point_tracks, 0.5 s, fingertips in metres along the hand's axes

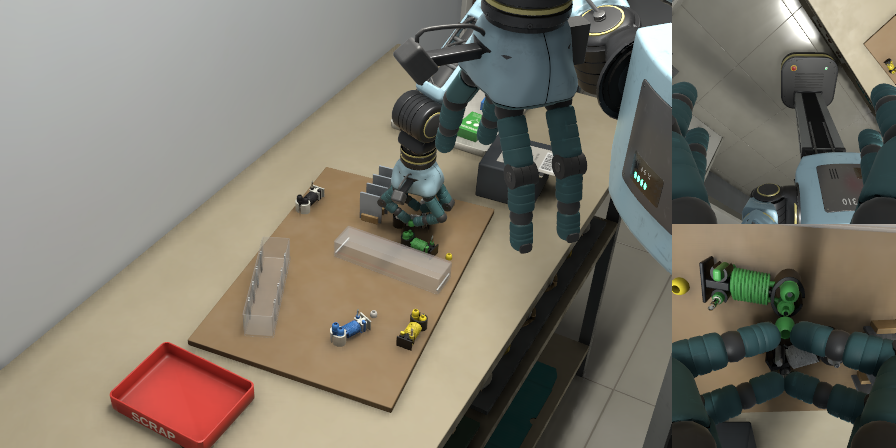R 140 -5 1628, 3 75 66, -90 -27 35, 4, tips 18 -9 109, 19 11 109, -19 7 108, -19 -7 108. L 127 -35 706, 0 79 61, -32 -58 75, 112, tips 19 66 131, 19 -66 131, -19 -66 131, -19 66 131. Base. Camera 1040, 0 -79 -61
0: (416.9, 165.4, 1.549)
1: (421.6, 221.7, 1.624)
2: (408.7, 218.0, 1.632)
3 thumb: (0.018, -0.009, 0.109)
4 index: (0.019, 0.011, 0.109)
5 middle: (-0.019, 0.007, 0.108)
6 ring: (-0.019, -0.007, 0.108)
10: (521.6, 31.7, 0.633)
11: (465.6, 132.6, 0.756)
12: (544.7, 227.7, 0.657)
13 thumb: (0.019, 0.066, 0.131)
14 index: (0.019, -0.066, 0.131)
15 middle: (-0.019, -0.066, 0.131)
16 ring: (-0.019, 0.066, 0.131)
base: (0.000, 0.000, 0.000)

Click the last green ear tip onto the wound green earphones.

0: (415.8, 171.9, 1.554)
1: (419.5, 227.5, 1.629)
2: (408.6, 224.3, 1.637)
3 thumb: (0.019, -0.009, 0.109)
4 index: (0.019, 0.009, 0.108)
6 ring: (-0.019, -0.006, 0.108)
10: (521.4, 31.7, 0.633)
11: (465.4, 132.5, 0.756)
12: (544.5, 227.7, 0.657)
